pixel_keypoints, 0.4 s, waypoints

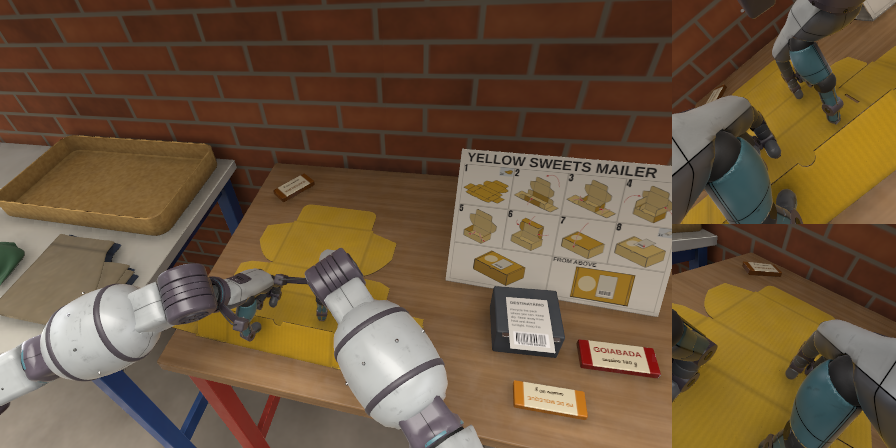R -19 160 1010, -8 68 73, 18 -71 68, 57, tips 23 4 153, 21 108 155, 9 54 91. L -153 201 954, 12 71 70, -44 67 -60, 27, tips 24 -25 134, 25 -91 135, 9 -55 93. Base. Camera 835, -12 -71 -69

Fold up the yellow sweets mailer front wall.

R495564515488634512495590516t499500500i500504500m500500500 L403614454412681454425649460t499500500i499500500m500500501 B500500500
